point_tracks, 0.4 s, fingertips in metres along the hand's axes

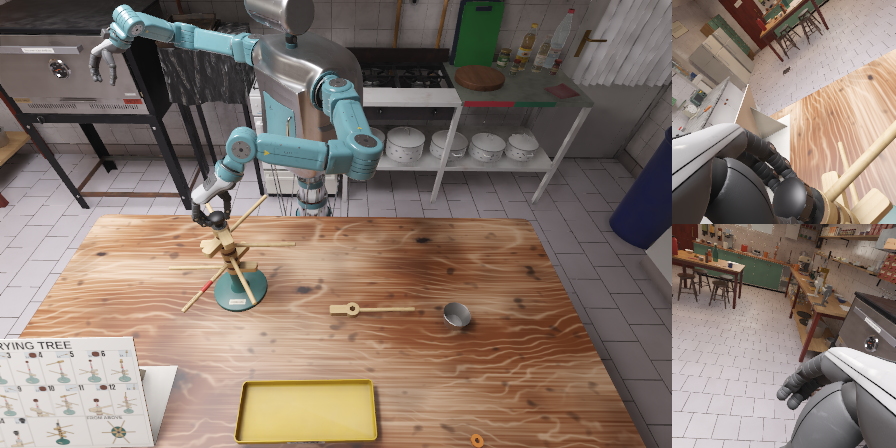R -797 -497 1205, -18 91 37, -91 -30 28, 56, tips 15 11 124, 21 82 125, 4 83 125. L -309 -18 900, 0 69 73, 88 -34 32, 30, tips 8 -23 124, 24 -68 125, 4 -67 125. Base. Camera 979, 0 -69 -73
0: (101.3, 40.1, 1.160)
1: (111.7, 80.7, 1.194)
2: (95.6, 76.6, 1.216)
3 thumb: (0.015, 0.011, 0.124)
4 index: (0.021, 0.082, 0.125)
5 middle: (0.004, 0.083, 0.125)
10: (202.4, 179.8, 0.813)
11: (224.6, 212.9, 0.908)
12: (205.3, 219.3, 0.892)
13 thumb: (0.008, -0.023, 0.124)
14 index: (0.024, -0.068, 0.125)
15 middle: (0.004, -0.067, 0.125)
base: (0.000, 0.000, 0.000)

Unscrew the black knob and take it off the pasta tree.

0: (101.2, 40.1, 1.160)
1: (111.6, 80.7, 1.194)
2: (95.5, 76.6, 1.215)
10: (202.6, 180.5, 0.814)
11: (218.5, 212.0, 0.913)
12: (211.4, 221.4, 0.890)
13 thumb: (0.022, -0.060, 0.109)
14 index: (0.020, -0.043, 0.115)
15 middle: (0.005, -0.053, 0.120)
base: (0.000, 0.000, 0.001)
